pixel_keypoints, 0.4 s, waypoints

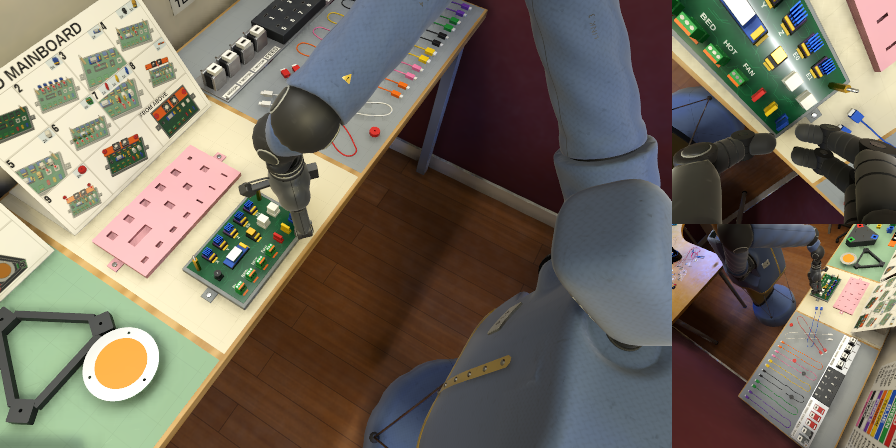R -74 -28 977, 3 37 93, -27 -89 37, 19, tips 0 -20 158, 15 22 160, -15 19 159. Base. Camera 1618, 3 -52 -85

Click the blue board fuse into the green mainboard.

R452428506457488500467468498t500500500i500497500m500499500 B500500500
